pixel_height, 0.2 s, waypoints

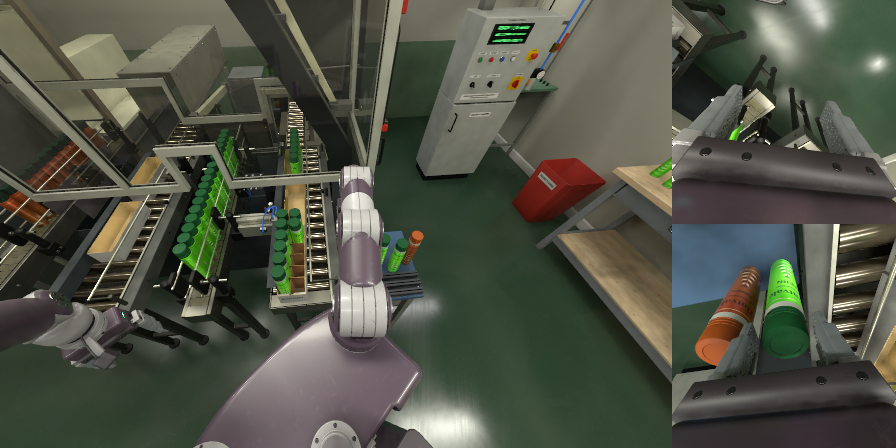R 52 821 688, -2 99 17, -99 0 -11, 66. L -483 598 104, 0 100 0, -71 0 -71, 94. Base. Head -45 52. Camera 1040, 0 79 61, 100 0 0

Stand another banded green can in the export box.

R346215219500501500460 L133342441500500500500 B500500500
